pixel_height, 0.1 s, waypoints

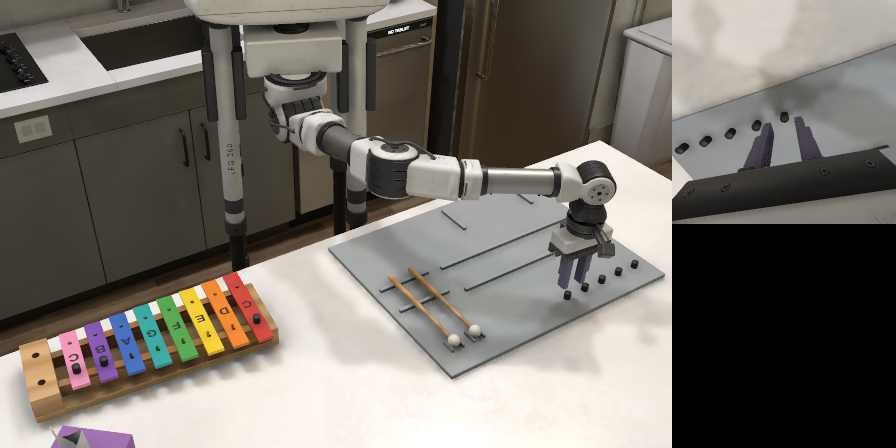R 463 981 1167, -1 100 -1, -90 -1 -43, 30. Base. Camera 1041, 0 59 81, 100 0 0

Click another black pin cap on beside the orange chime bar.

R568289032500500500494 B500500500
